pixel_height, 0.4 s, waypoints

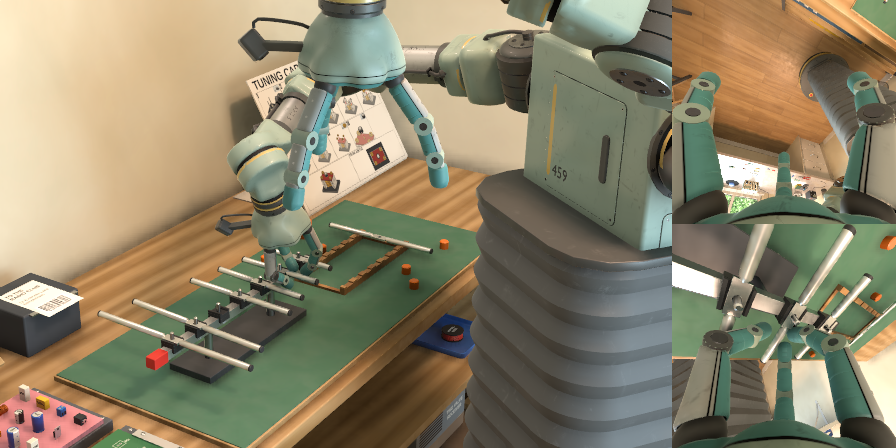R -58 804 1648, 22 92 33, 52 -39 76, 18, tips 0 -25 147, 11 7 146, -11 7 147. L 16 371 975, 0 100 0, -38 0 92, 142, tips 0 82 147, 71 -41 147, -71 -41 147. Base. Camera 906, 0 40 92, 100 -1 0

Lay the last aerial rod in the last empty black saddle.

R295260118500500500501t500498500i500500500m500500500 L349168535500500500500 B500500500
